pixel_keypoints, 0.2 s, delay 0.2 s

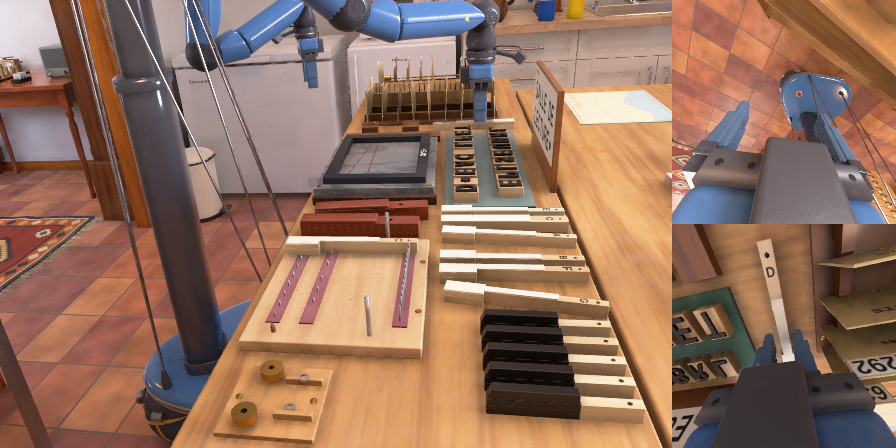R 345 -263 1361, 9 90 43, 19 -44 88, 27. L -74 -424 1678, 9 90 43, 17 41 -90, 94. Base. Camera 1294, -9 -90 -43

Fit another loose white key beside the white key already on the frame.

R643264502642344502641337502 L470222500 B500500500
